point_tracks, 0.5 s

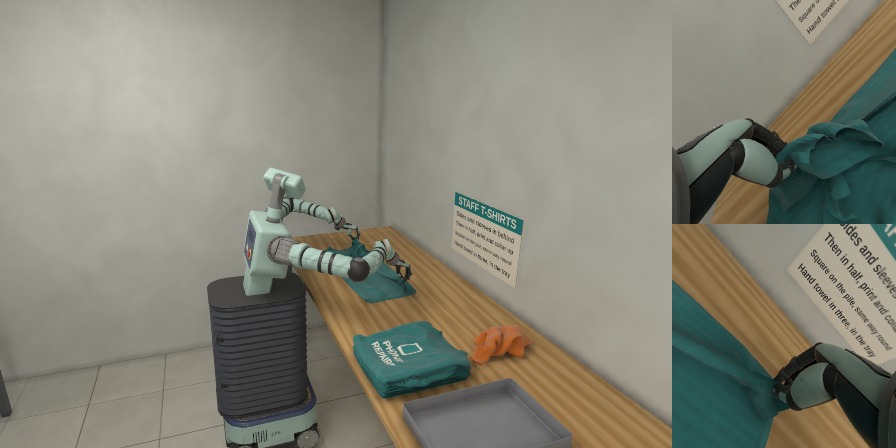R 312 254 2090, 8 94 33, 95 -17 25, 0, tips 13 39 102, 17 49 105, 3 46 103. L 104 88 2493, 22 91 36, -93 30 -20, 0, tips 15 -38 102, 19 -50 105, 4 -48 104. Base. Camera 960, -1 -95 -31
0: (401.4, 254.1, 2.050)
1: (400.3, 278.3, 2.087)
2: (404.3, 277.4, 2.092)
3: (0.013, 0.039, 0.102)
4: (0.017, 0.049, 0.105)
5: (0.003, 0.046, 0.103)
10: (349.3, 219.1, 2.450)
11: (352.1, 239.4, 2.491)
12: (355.4, 238.3, 2.495)
13: (0.015, -0.038, 0.102)
14: (0.019, -0.050, 0.105)
15: (0.004, -0.048, 0.104)
base: (0.000, 0.000, 0.000)

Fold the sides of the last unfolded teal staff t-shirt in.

0: (409.7, 253.4, 2.049)
1: (408.4, 277.7, 2.086)
2: (412.3, 276.8, 2.091)
3: (0.015, 0.051, 0.096)
4: (0.017, 0.037, 0.100)
5: (0.004, 0.044, 0.102)
10: (357.9, 211.1, 2.462)
11: (359.4, 231.7, 2.501)
12: (362.7, 230.8, 2.505)
13: (0.015, -0.050, 0.096)
14: (0.017, -0.038, 0.100)
15: (0.003, -0.044, 0.102)
